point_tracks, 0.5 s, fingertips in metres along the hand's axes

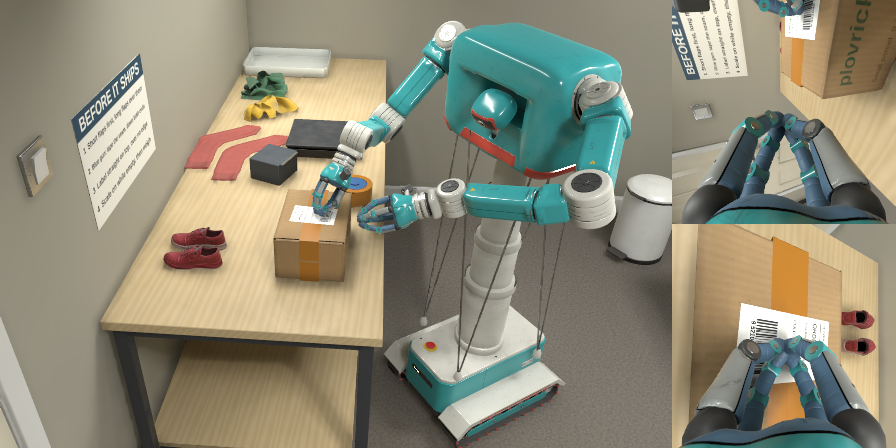R -42 -34 1595, -44 90 0, -76 -38 53, 0, tips 0 -6 123, 5 0 122, 0 6 123, -2 0 120. L 65 -10 1454, -94 22 26, 30 17 94, 0, tips 0 5 125, 8 0 125, 0 -6 125, -9 0 125. Base. Camera 997, 1 -83 -56
0: (339.5, 168.1, 1.595)
1: (321.8, 211.1, 1.590)
2: (316.0, 208.3, 1.600)
3 thumb: (0.000, -0.006, 0.123)
4 index: (0.005, 0.000, 0.122)
5 middle: (0.000, 0.006, 0.123)
6 ring: (-0.002, 0.000, 0.120)
10: (412.2, 206.9, 1.422)
11: (363.8, 219.3, 1.463)
12: (361.6, 217.9, 1.445)
13 thumb: (0.000, 0.005, 0.125)
14 index: (0.008, 0.000, 0.125)
15 middle: (0.000, -0.006, 0.125)
16 ring: (-0.009, 0.000, 0.125)
base: (0.000, 0.000, 0.000)

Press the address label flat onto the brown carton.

0: (349.2, 171.7, 1.599)
1: (331.6, 214.6, 1.593)
2: (325.7, 211.8, 1.604)
3 thumb: (0.000, 0.025, 0.094)
4 index: (-0.034, 0.000, 0.077)
5 middle: (0.000, -0.035, 0.076)
6 ring: (0.033, 0.000, 0.079)
10: (412.1, 206.9, 1.423)
11: (363.8, 219.4, 1.464)
12: (361.5, 217.9, 1.445)
13 thumb: (0.000, 0.000, 0.120)
14 index: (-0.001, 0.000, 0.120)
15 middle: (0.000, 0.002, 0.120)
16 ring: (-0.001, 0.000, 0.121)
